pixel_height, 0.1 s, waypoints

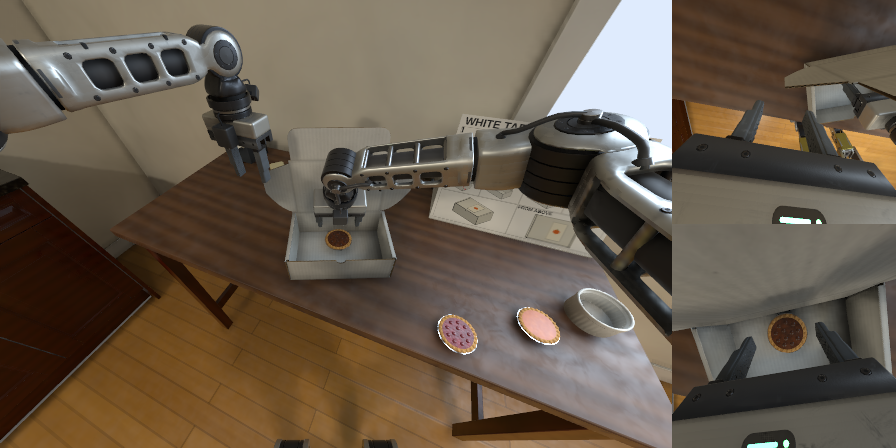R 7 410 407, -1 94 34, 100 0 3, 84. L -181 270 417, 0 100 0, 93 -1 -38, 55. Base. Head 0 46. Camera 494, 0 72 70, 100 0 0

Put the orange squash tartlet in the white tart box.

R339217099500500500500 L251172224500499500500 B500500500 E502499
